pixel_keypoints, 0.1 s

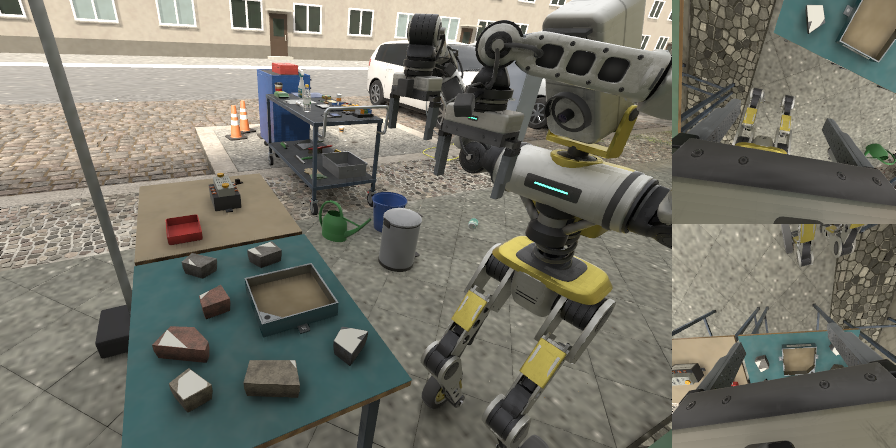R 179 -232 833, -5 88 48, 57 42 -71, 110. L 229 -79 601, -5 88 48, -57 -42 71, 110. Base. Camera 582, 5 -88 -48

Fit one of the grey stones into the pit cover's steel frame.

R580277499554348499592366499 L645326499600415499662452499 B552501526
